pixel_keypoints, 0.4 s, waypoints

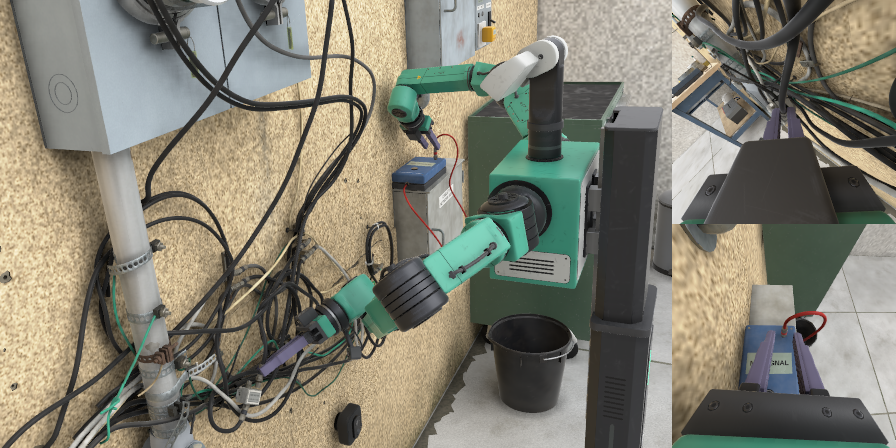R 273 -227 2003, 44 39 81, 84 13 -53, 26. L -127 260 1255, -76 54 -36, -35 13 93, 9. Camera 1550, -8 -93 -36

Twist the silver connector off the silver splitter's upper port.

R579349498586379499600382498 L477655496422712499429714488
